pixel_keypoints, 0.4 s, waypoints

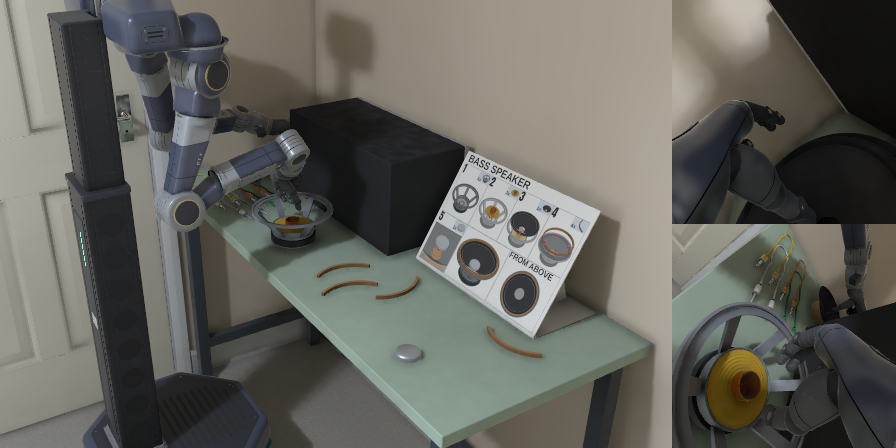R -116 -61 1999, 28 75 59, -51 -40 76, 48, tips 15 15 125, 24 79 125, 6 78 125, -10 40 66, -21 40 59. L -104 -247 2464, 49 69 54, -80 60 -4, 96, tips 15 12 123, 23 -106 124, 6 -106 125, -10 -40 66, -21 -39 60. Base. Camera 930, 0 -90 -44

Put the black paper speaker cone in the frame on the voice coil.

Rt500501500i500500500m500500500r500500500l500500500 L448360507453417507481386507t500500500i499500500r500500500l500500500 B500500500
